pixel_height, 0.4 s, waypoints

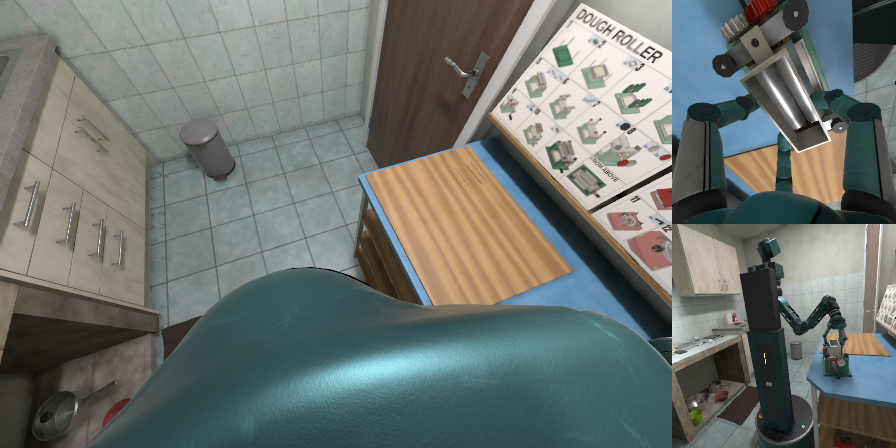R 471 570 -55, -2 100 -1, -86 -1 50, 62, tips 0 -38 152, 37 22 152, -32 19 152. Base. Camera 712, 0 88 47, 100 0 0

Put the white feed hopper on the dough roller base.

R577388137500500500485t500506499i487492497m508495498 B501500500
